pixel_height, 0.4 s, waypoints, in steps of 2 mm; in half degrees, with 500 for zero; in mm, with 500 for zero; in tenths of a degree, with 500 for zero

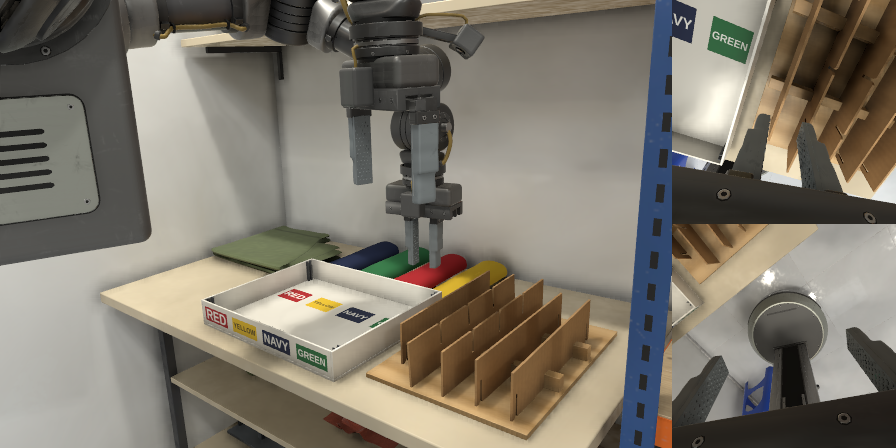R 49 109 571, 0 100 0, 43 0 -90, 110. L 124 293 864, 0 100 0, 81 0 -58, 27. Base. Camera 1259, -1 26 97, 100 6 0

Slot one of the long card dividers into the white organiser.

R388179575500500500500 L422257483500500500500 B550497428
